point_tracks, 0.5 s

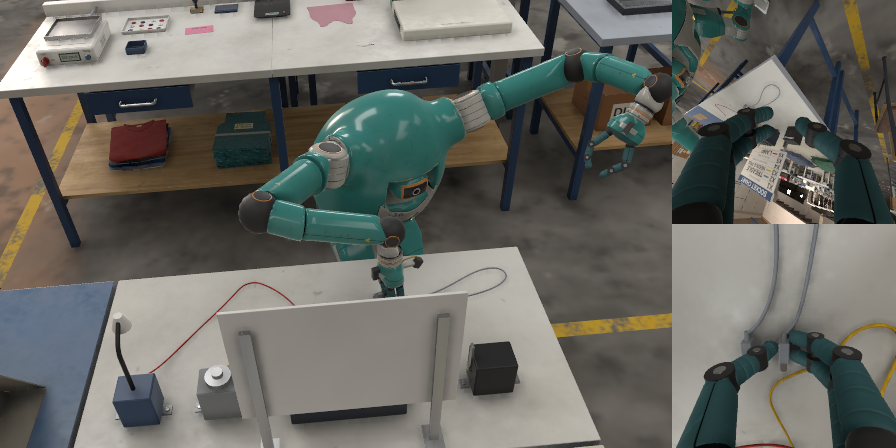R 136 198 1614, 6 76 64, 34 59 -73, 12, tips 0 -15 146, 12 14 147, -12 14 147. L 660 -141 1620, -53 81 27, 77 59 -26, 24, tips 0 21 145, 12 -20 146, -12 -20 146. Base. Camera 1207, -5 -77 -64
0: (389.0, 267.2, 1.537)
1: (386.6, 297.2, 1.626)
2: (391.7, 305.9, 1.603)
3: (0.000, -0.015, 0.146)
4: (0.012, 0.014, 0.147)
5: (-0.012, 0.014, 0.147)
10: (627.2, 126.8, 1.588)
11: (604.0, 171.9, 1.614)
12: (588.9, 162.2, 1.626)
13: (0.000, 0.021, 0.145)
14: (0.012, -0.020, 0.146)
15: (-0.012, -0.020, 0.146)
base: (0.000, 0.000, 0.000)

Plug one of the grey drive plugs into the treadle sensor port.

0: (388.9, 268.1, 1.538)
1: (387.4, 299.7, 1.622)
2: (390.5, 305.1, 1.607)
3: (0.000, 0.005, 0.137)
4: (0.012, -0.002, 0.141)
5: (-0.012, -0.002, 0.141)
10: (627.3, 126.9, 1.587)
11: (604.2, 172.1, 1.614)
12: (588.9, 162.3, 1.625)
14: (0.012, -0.019, 0.147)
15: (-0.012, -0.019, 0.147)
